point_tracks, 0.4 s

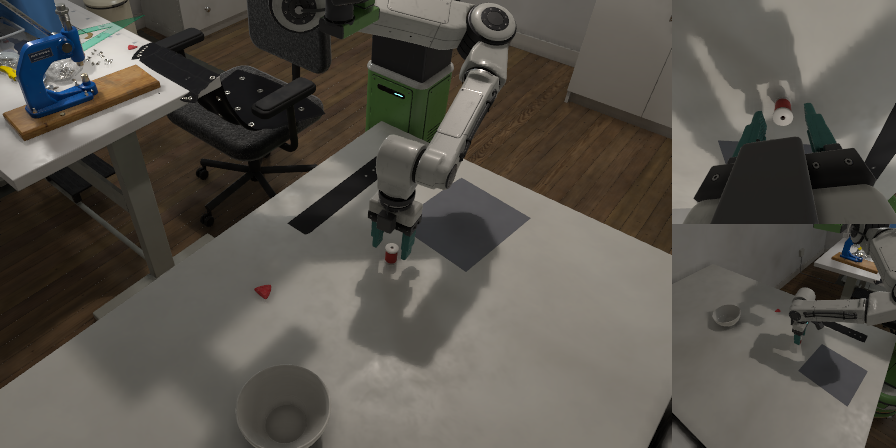R 116 45 1168, 0 72 69, -84 -37 39, 56. Camera 1690, 0 -72 -70
0: (395.0, 201.1, 1.085)
1: (407.2, 251.8, 1.153)
2: (374.9, 237.6, 1.183)

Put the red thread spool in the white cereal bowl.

0: (394.3, 209.9, 1.100)
1: (397.7, 255.5, 1.176)
2: (382.6, 248.7, 1.190)
